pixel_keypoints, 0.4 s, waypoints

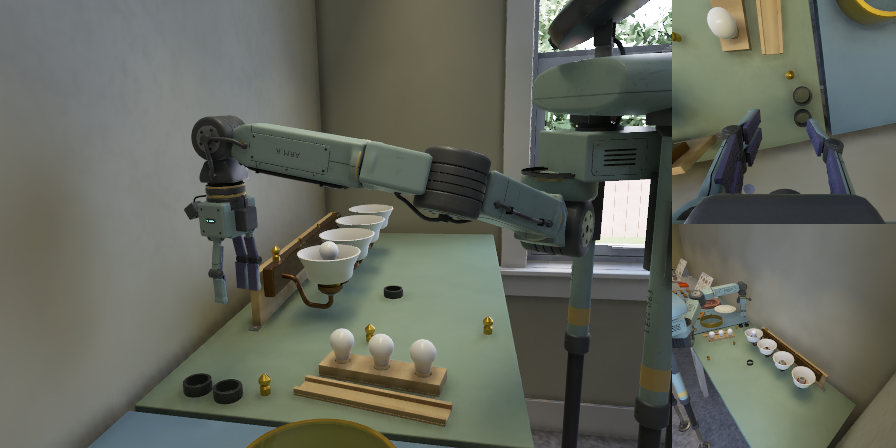R -169 104 864, 5 97 22, -47 21 -86, 59. Base. Camera 454, -5 -98 -21

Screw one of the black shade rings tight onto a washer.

R381576478401666481374697474 B500500500
